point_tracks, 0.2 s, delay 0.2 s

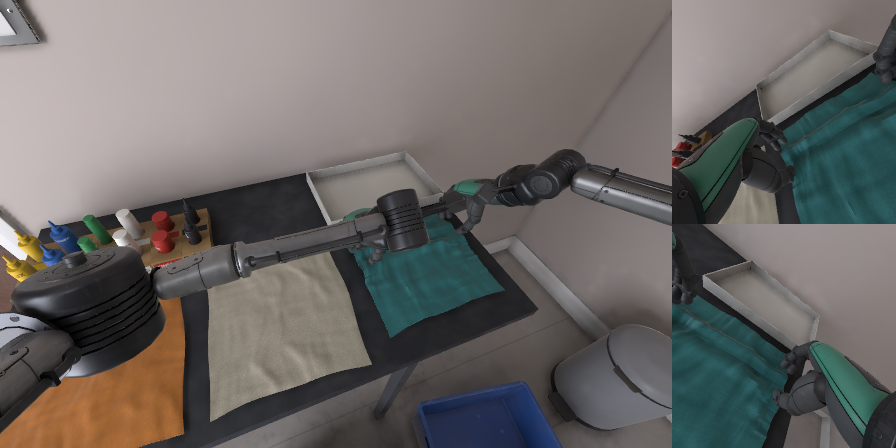R 251 1 635, -6 71 70, -38 -66 65, 36, tips 14 32 124, 21 84 125, 4 82 125, -10 42 60, -22 40 55. L 64 54 583, 5 68 73, 39 66 -64, 36, tips 15 -31 124, 21 -84 126, 4 -81 125, -10 -40 66, -21 -39 60. Base. Head -9 41. Camera 511, 2 -68 -74
0: (476.8, 176.7, 0.551)
1: (463.5, 232.8, 0.617)
2: (446.5, 215.0, 0.653)
3: (0.014, 0.032, 0.124)
4: (0.021, 0.084, 0.125)
5: (0.004, 0.082, 0.125)
6: (-0.010, 0.042, 0.060)
7: (-0.022, 0.040, 0.055)
10: (370.2, 206.3, 0.495)
11: (375.0, 261.9, 0.565)
12: (361.4, 240.8, 0.601)
13: (0.015, -0.031, 0.124)
14: (0.021, -0.084, 0.126)
15: (0.004, -0.081, 0.125)
16: (-0.010, -0.040, 0.066)
17: (-0.021, -0.039, 0.060)
base: (0.000, 0.000, 0.000)
head: (-0.149, 0.721)

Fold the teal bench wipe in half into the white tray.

0: (486.0, 194.1, 0.546)
1: (469.9, 247.1, 0.616)
2: (453.1, 227.8, 0.650)
7: (-0.021, 0.040, 0.055)
10: (379.1, 226.9, 0.488)
11: (380.7, 279.1, 0.561)
12: (367.0, 256.0, 0.596)
head: (-0.151, 0.720)
